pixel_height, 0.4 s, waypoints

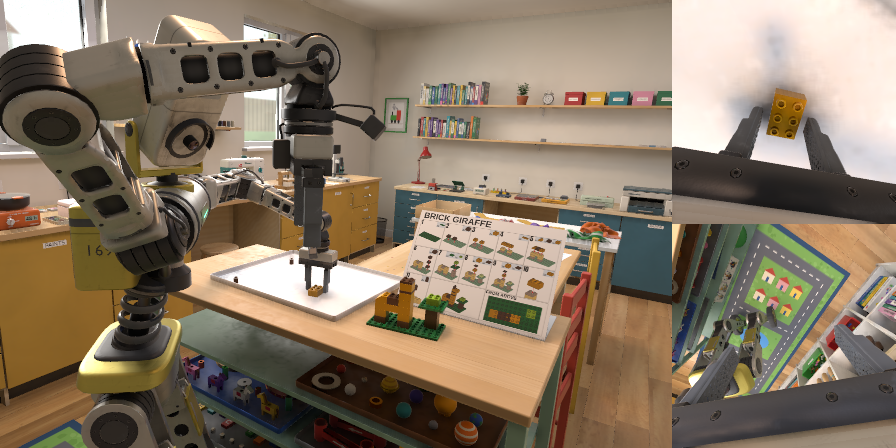R -35 131 587, 0 100 0, 18 0 -98, 110. L -41 489 1327, -1 100 0, -93 -1 37, 48. Base. Camera 514, 1 21 98, 100 -4 0

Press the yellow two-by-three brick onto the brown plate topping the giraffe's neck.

R305225382 L316287022500500500460 B500500500
